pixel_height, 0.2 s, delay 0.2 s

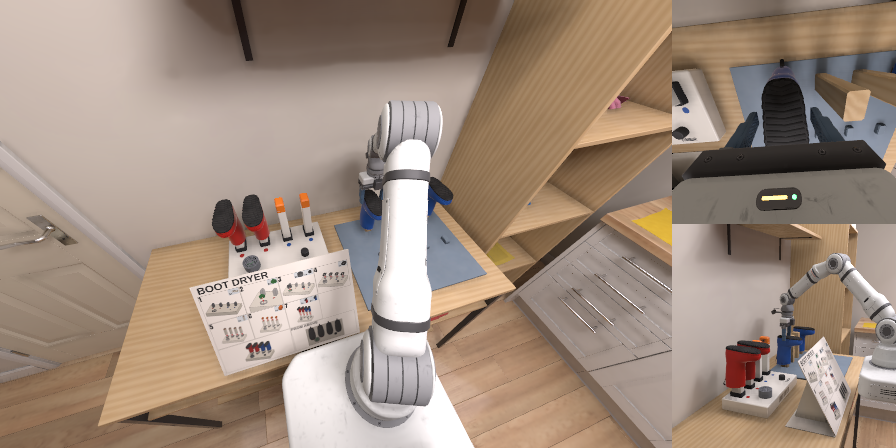R 143 601 699, 0 100 0, 96 0 28, 75. Base. Head -17 47. Camera 792, 0 73 68, 100 0 0

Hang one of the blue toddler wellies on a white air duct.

R370200180 B500500500
